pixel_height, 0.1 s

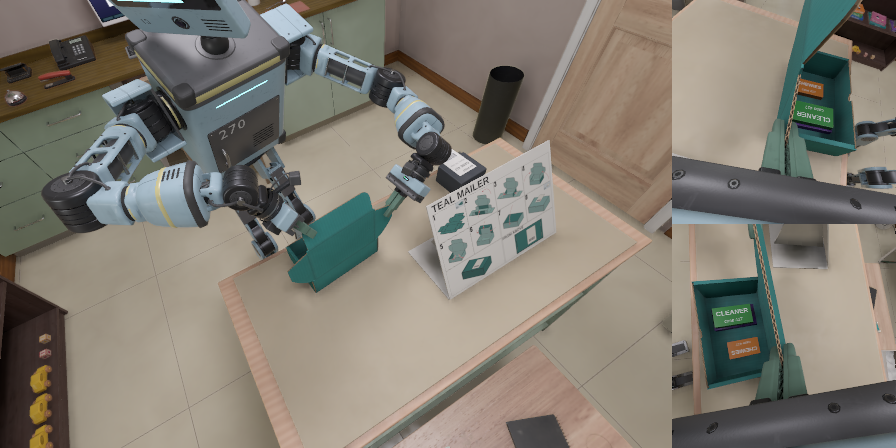R -127 645 470, 54 84 4, 55 -32 -77, 2. L 71 737 591, -62 65 -45, -59 0 81, 2. Base. Camera 917, -8 79 60, 100 10 0

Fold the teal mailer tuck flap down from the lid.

R308230268484500490498 L386211180501499501498
